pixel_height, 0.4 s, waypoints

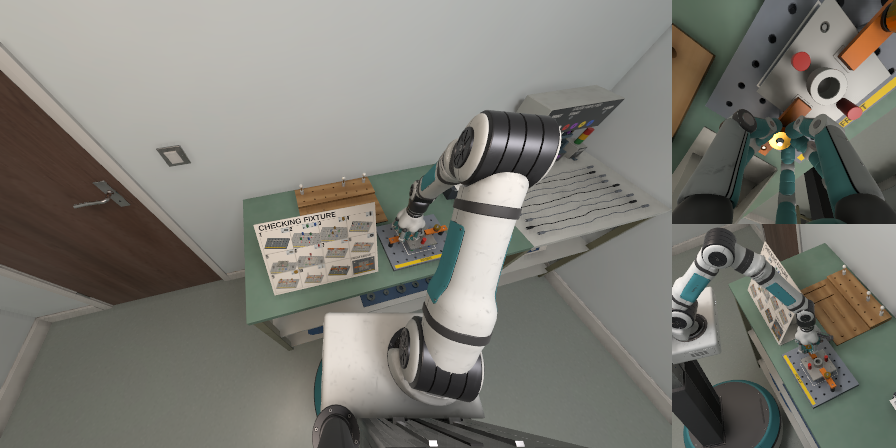R 280 774 506, 0 100 0, 1 0 -100, 19, tips 0 -18 144, 13 -2 142, 9 11 144, -7 19 146, -10 -18 142. Base. Camera 861, 0 81 59, 100 0 0

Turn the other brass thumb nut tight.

R403234087500502500485t501513492i491504495m485493491r501470484l514519488 B500500500
